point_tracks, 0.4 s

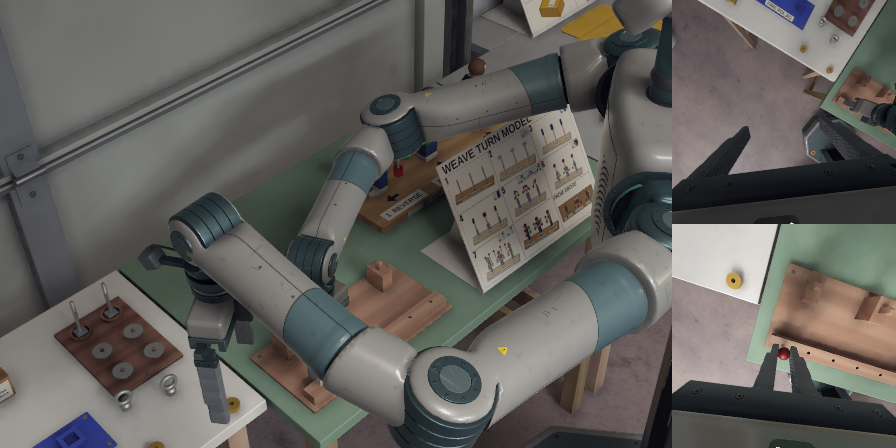R -28 254 1682, 4 76 65, 61 -54 59, 20. L -140 203 1280, 5 76 65, 17 -65 74, 128. Base. Camera 1357, -5 -76 -65
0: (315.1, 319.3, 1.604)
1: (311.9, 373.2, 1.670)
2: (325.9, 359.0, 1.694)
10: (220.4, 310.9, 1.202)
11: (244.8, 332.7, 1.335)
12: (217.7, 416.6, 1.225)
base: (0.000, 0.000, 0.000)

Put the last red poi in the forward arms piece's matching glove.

0: (314.8, 317.0, 1.599)
1: (313.1, 369.7, 1.667)
2: (324.3, 358.4, 1.686)
10: (220.5, 310.8, 1.202)
11: (244.8, 332.8, 1.335)
12: (217.7, 416.6, 1.225)
